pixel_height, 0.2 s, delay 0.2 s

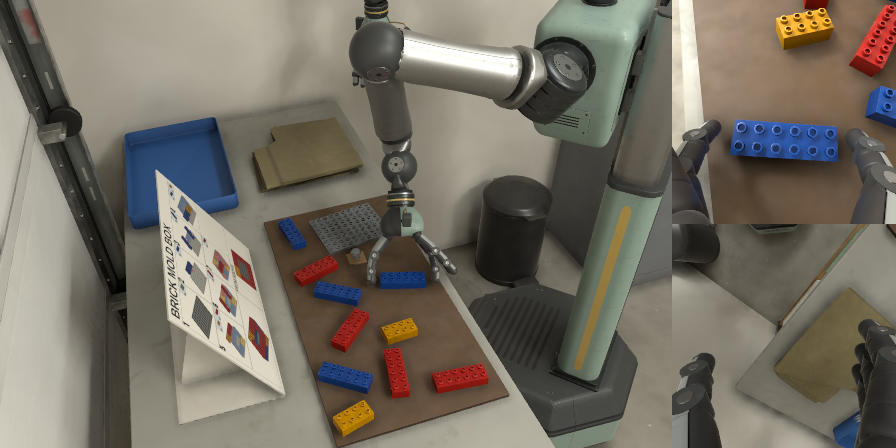R 69 705 1486, 0 100 0, -52 0 -85, 126, tips 0 -75 145, 23 74 147, 0 74 147, -23 74 147. L 93 907 918, 0 74 -67, -100 1 2, 117, tips 0 68 145, 23 -102 130, 0 -66 147, -23 -102 129. Base. Camera 938, -4 64 77, 100 6 0

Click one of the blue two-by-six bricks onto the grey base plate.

R376069233500500500500 L403271044512501500501t500500500i500499499m500500500r500500500 B500500500
